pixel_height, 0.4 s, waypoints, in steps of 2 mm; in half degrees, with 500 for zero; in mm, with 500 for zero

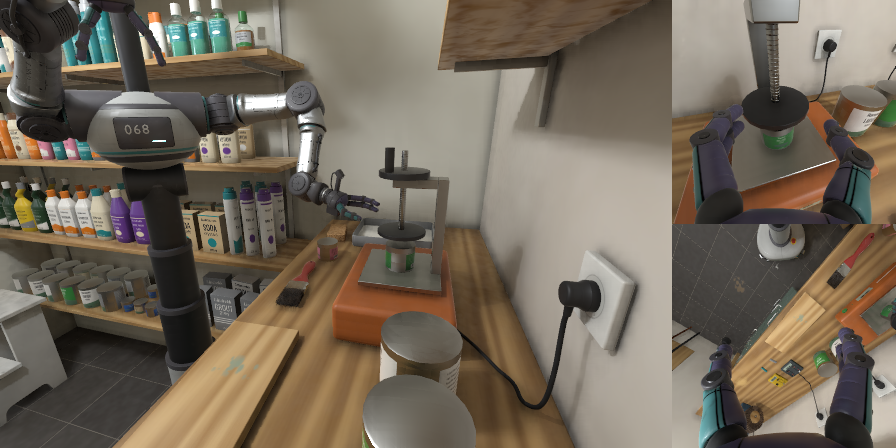R -310 -95 505, 0 100 0, 88 0 48, 83, tips 0 -50 96, 8 49 97, -8 49 97. L 62 189 641, 82 22 -53, -56 7 -83, 67, tips 0 40 96, 8 -38 97, -8 -39 97. Camera 1300, -1 32 95, 100 2 0

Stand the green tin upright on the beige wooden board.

R122055698 L368238522496497509513t500506500i500493500m500493500
